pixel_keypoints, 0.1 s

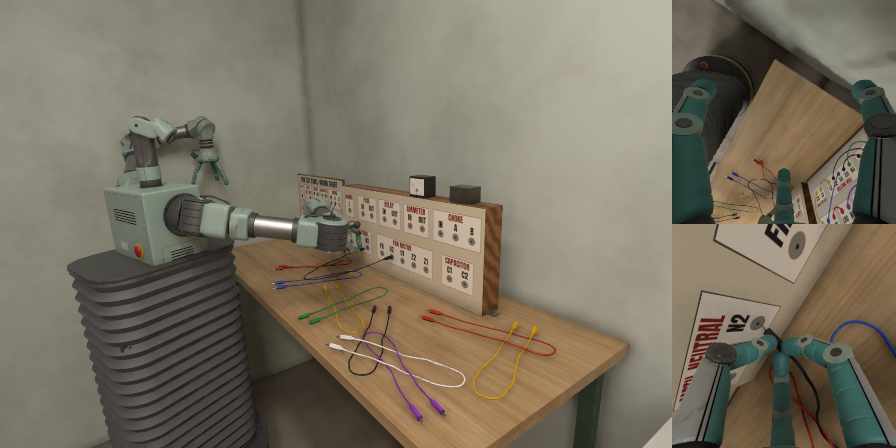R 76 95 1401, 60 62 50, -61 77 -22, 6, tips 0 -17 147, 8 1 142, -8 1 142. L -556 -191 1673, 5 95 31, -5 -30 95, 142, tips 0 82 147, 71 -41 147, -71 -41 147. Base. Camera 1330, -6 -97 -24

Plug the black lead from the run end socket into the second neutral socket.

R502506504522533503519537505t500499500i490500495m510499495 L372395502381430501371441501 B500500500
